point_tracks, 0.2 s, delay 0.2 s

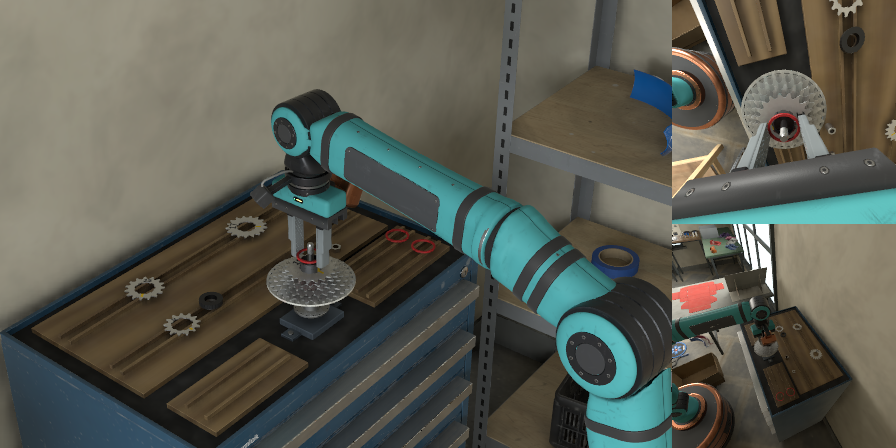R -40 45 1733, 1 85 52, -78 -33 54, 40. Camera 1073, -1 -85 -52
0: (307.7, 184.8, 1.670)
1: (324.2, 258.9, 1.717)
2: (294.4, 245.7, 1.749)

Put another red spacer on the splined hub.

0: (308.2, 187.3, 1.674)
1: (314.9, 256.8, 1.731)
2: (304.6, 252.2, 1.742)
